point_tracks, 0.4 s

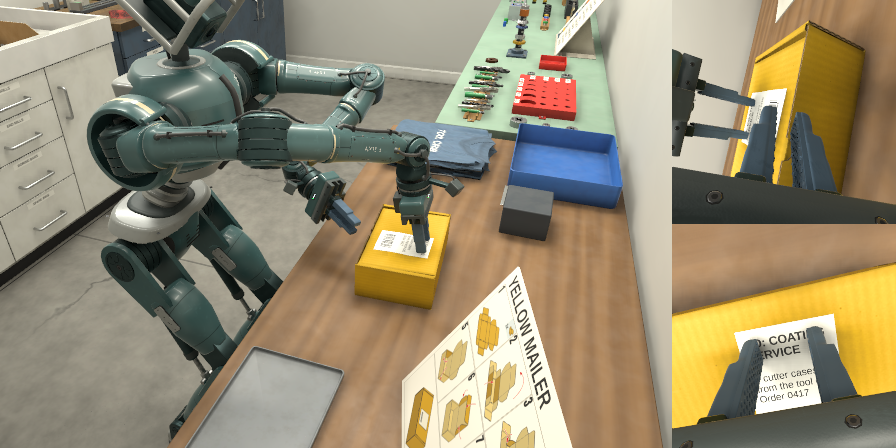R 182 36 1145, 20 85 48, -29 52 -80, 36. L 35 2 1181, 62 64 -45, -33 73 60, 13. Base. Camera 746, 0 -84 -54
0: (414.5, 189.4, 1.088)
1: (423.9, 232.9, 1.168)
2: (419.5, 247.5, 1.123)
10: (317.4, 189.9, 1.234)
11: (348.6, 229.6, 1.191)
12: (354.0, 218.4, 1.171)
base: (0.000, 0.000, 0.000)

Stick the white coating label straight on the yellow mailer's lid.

0: (407.2, 189.7, 1.092)
1: (409.9, 232.7, 1.177)
2: (404.9, 247.2, 1.132)
10: (321.5, 207.8, 1.252)
11: (352.4, 247.7, 1.208)
12: (357.9, 236.8, 1.188)
